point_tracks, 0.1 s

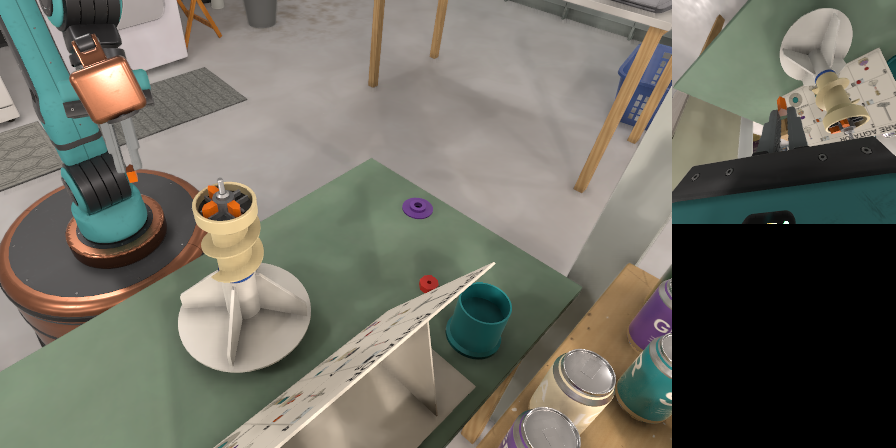R -298 -87 685, 18 95 24, 93 -24 27, 11. Base. Camera 724, 2 -72 -69
0: (102.7, 75.8, 0.656)
1: (115.8, 164.2, 0.680)
2: (138.4, 159.8, 0.689)
base: (0.000, 0.000, 0.000)

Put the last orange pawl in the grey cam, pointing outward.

0: (116.6, 53.4, 0.644)
1: (119.0, 144.1, 0.668)
2: (140.9, 142.7, 0.671)
